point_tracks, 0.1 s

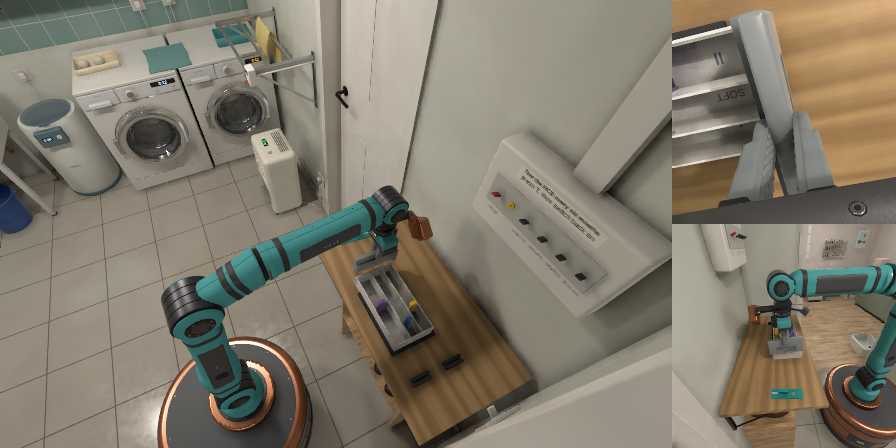R 131 90 1109, -5 63 77, -43 -71 55, 15. Camera 1066, -1 -61 -79
0: (381.8, 227.9, 1.016)
1: (378.6, 255.4, 1.099)
2: (373.2, 247.2, 1.118)

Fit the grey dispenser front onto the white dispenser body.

0: (382.5, 230.9, 1.017)
1: (378.1, 256.5, 1.104)
2: (375.0, 251.7, 1.115)
